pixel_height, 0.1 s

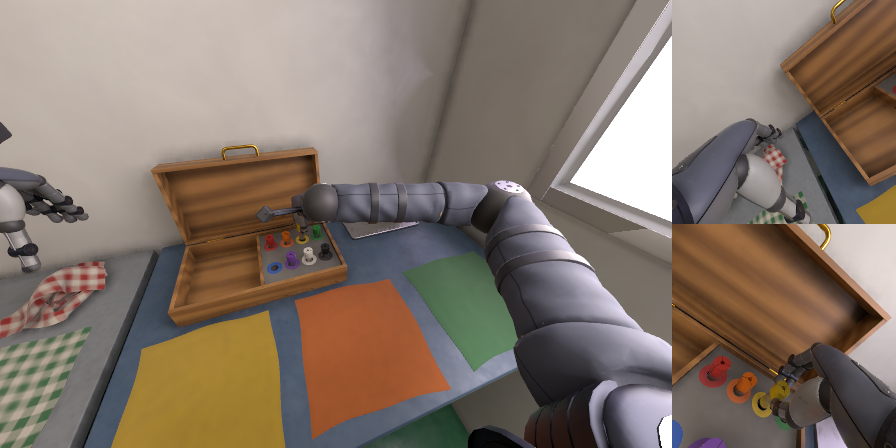R -95 376 487, -11 96 25, -31 -27 91, 17, tips 15 30 124, 23 62 125, 7 61 125, -10 42 56, -22 42 51. L -423 219 259, 0 100 0, 34 0 -94, 96, tips 15 12 123, 21 -106 124, 4 -106 125, -13 -107 122, -28 -104 102. Base. Head -20 37. Camera 474, 0 61 80, 100 0 0

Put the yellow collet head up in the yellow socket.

R301225094500500499485t501511497i499494498m500497499r500500500l501500500 L055235255t500500500i500500500m500500500l500500500 B500500500
